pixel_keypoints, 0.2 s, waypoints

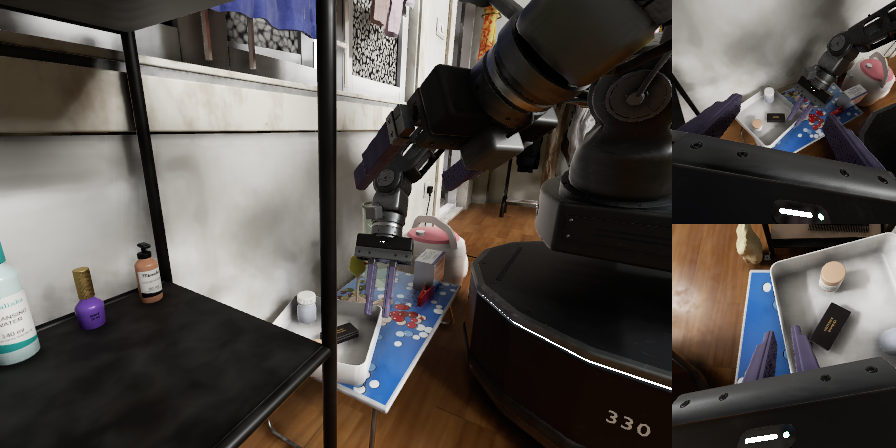R 79 165 633, -16 95 -26, -96 -8 28, 22. L 87 -55 388, -31 33 89, 94 -2 33, 110. Camera 553, 0 -96 -28

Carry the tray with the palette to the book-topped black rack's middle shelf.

R546546500550640500528634500 L643334500617431500522427500
